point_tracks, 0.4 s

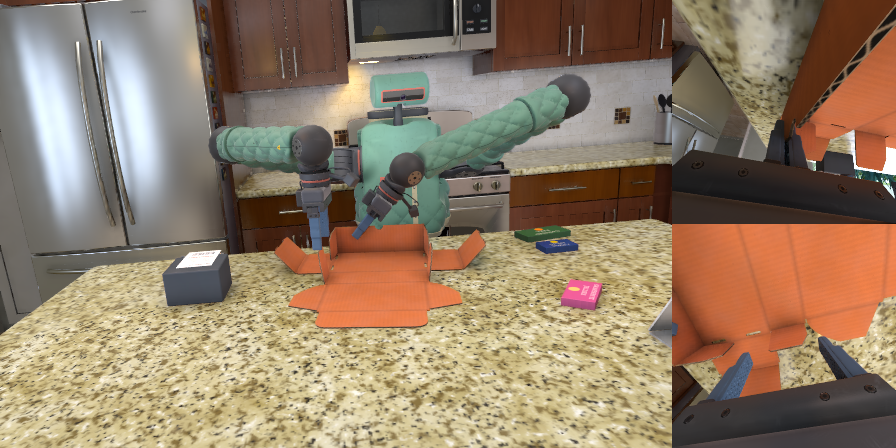R -34 30 1096, 8 97 25, -14 26 -96, 92. L 57 24 1267, -58 77 28, -13 25 -96, 2. Base. Camera 1307, -8 -97 -24
0: (315.2, 183.9, 1.066)
1: (323.8, 229.4, 1.149)
2: (315.5, 243.3, 1.042)
10: (384.5, 196.5, 1.234)
11: (356.3, 233.3, 1.256)
12: (357.0, 231.1, 1.277)
base: (0.000, 0.000, 0.000)

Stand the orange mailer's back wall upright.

0: (317.4, 207.9, 1.075)
1: (325.6, 251.3, 1.158)
2: (318.0, 267.3, 1.052)
10: (384.3, 196.6, 1.233)
11: (356.3, 233.5, 1.257)
12: (357.0, 231.4, 1.276)
